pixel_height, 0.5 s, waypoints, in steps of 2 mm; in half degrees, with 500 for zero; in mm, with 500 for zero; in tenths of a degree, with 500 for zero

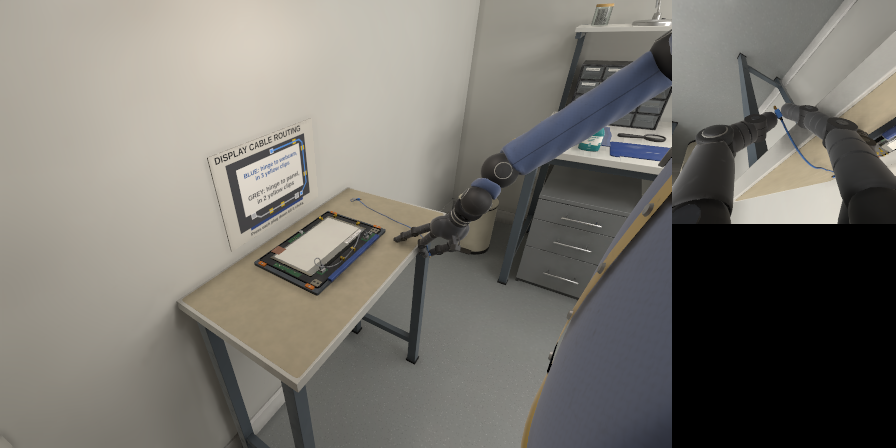R 263 675 912, -32 87 39, -94 -34 -3, 52, tips 0 -20 176, 15 5 175, -15 103 173. Base. Camera 1468, -3 52 85, 100 5 0

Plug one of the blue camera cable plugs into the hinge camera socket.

R427249396500500500484t500504498i500482488m500506495
